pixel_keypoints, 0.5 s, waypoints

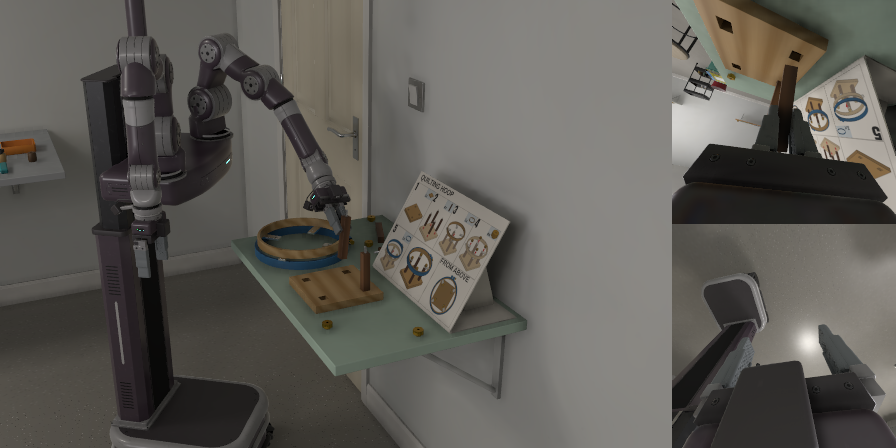R -443 96 1987, 1 93 37, -21 37 -91, 94. L 18 13 2219, 35 84 -41, 84 -9 53, 19. Base. Camera 972, -1 -93 -37

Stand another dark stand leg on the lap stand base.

R313489500 L492464497509519494502521500 B500500500
